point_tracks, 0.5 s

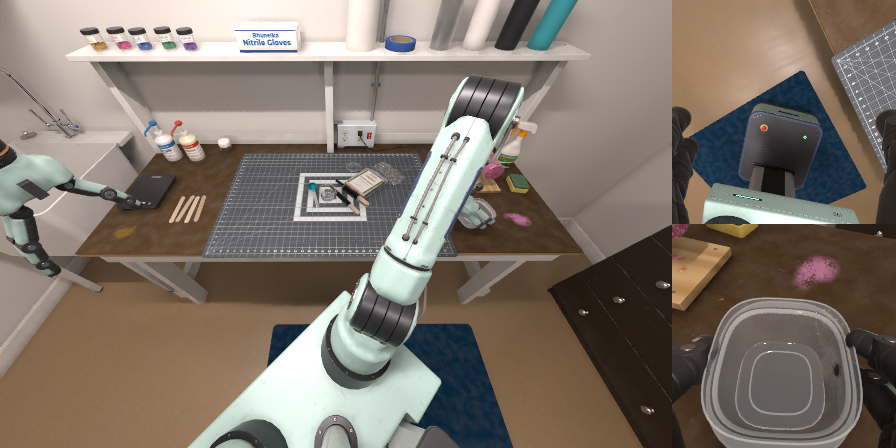R 559 -52 889, 77 19 61, 26 77 -58, 105, tips 0 -67 176, 15 63 178, -15 58 178. L -520 15 479, 0 61 79, 45 -71 54, 152, tips 0 92 177, 15 -91 178, -15 -91 178. Camera 1507, 0 -61 -79
0: (463.0, 202.2, 0.816)
1: (466.4, 198.7, 0.925)
2: (486.1, 221.8, 0.852)
3: (0.000, -0.067, 0.176)
4: (0.015, 0.063, 0.178)
5: (-0.015, 0.058, 0.178)
10: (31.8, 188.9, 0.384)
11: (130.4, 203.5, 0.526)
12: (45.3, 262.3, 0.432)
13: (0.000, 0.092, 0.177)
14: (0.015, -0.091, 0.178)
15: (-0.015, -0.091, 0.178)

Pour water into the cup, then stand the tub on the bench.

0: (462.6, 202.6, 0.817)
1: (467.0, 200.3, 0.922)
2: (484.4, 220.7, 0.858)
3: (0.000, -0.055, 0.176)
4: (0.015, 0.052, 0.178)
5: (-0.015, 0.049, 0.178)
10: (31.7, 188.9, 0.384)
11: (130.3, 203.5, 0.526)
12: (45.3, 262.3, 0.432)
